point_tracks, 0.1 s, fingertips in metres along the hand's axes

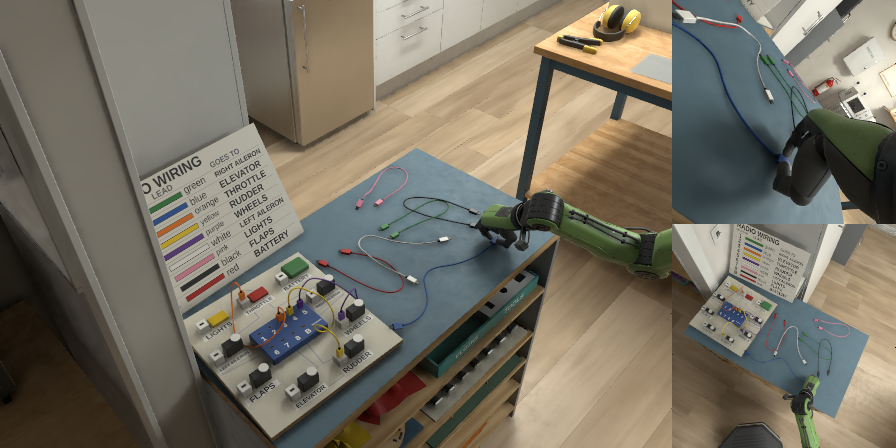R 389 41 1539, 16 56 82, -74 -48 47, 2, tips 18 34 106, 18 58 108, 7 45 63, -10 43 56. Base. Camera 1941, -4 -75 -66
0: (496.0, 211.8, 1.441)
1: (497.4, 242.0, 1.533)
2: (489.6, 237.5, 1.544)
3 thumb: (0.018, 0.034, 0.106)
4 index: (0.018, 0.058, 0.108)
5 middle: (0.007, 0.045, 0.063)
6 ring: (-0.010, 0.043, 0.056)
base: (0.000, 0.000, 0.000)

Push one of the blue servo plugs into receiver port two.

0: (495.9, 211.9, 1.442)
1: (497.9, 242.3, 1.533)
2: (489.0, 237.1, 1.546)
3 thumb: (0.018, 0.031, 0.106)
4 index: (0.019, 0.061, 0.108)
5 middle: (0.007, 0.045, 0.064)
